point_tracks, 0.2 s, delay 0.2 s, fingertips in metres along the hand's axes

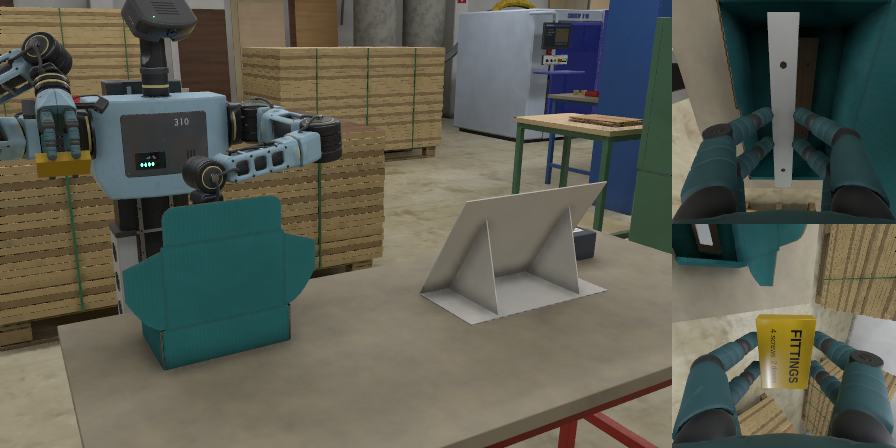R -470 -107 1086, 27 91 -31, 38 -40 -84, 49, tips 19 -31 131, 19 34 131, -19 33 131, -19 -32 131. L -253 116 1275, 0 96 29, 48 25 -84, 19, tips 19 17 131, 19 -18 131, -19 -18 131, -19 17 131. Base. Camera 1388, 0 -96 -28
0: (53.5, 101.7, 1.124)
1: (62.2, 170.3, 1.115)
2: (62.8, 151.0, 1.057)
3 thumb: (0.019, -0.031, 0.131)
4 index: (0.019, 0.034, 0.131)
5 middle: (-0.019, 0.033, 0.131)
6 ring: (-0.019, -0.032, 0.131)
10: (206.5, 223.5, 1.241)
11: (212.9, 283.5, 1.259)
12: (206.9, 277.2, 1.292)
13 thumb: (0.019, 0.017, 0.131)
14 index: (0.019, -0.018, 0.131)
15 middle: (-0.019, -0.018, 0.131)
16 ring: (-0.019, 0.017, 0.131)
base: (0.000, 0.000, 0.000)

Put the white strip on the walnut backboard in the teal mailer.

0: (53.6, 101.6, 1.124)
1: (62.4, 168.1, 1.109)
2: (62.9, 153.0, 1.064)
3 thumb: (0.019, -0.021, 0.130)
4 index: (0.019, 0.017, 0.127)
5 middle: (-0.019, 0.016, 0.127)
6 ring: (-0.019, -0.016, 0.127)
10: (210.0, 230.6, 1.228)
11: (215.4, 289.9, 1.251)
12: (211.5, 285.9, 1.272)
13 thumb: (0.019, 0.008, 0.128)
14 index: (0.019, -0.005, 0.127)
15 middle: (-0.019, -0.005, 0.126)
16 ring: (-0.019, 0.004, 0.126)
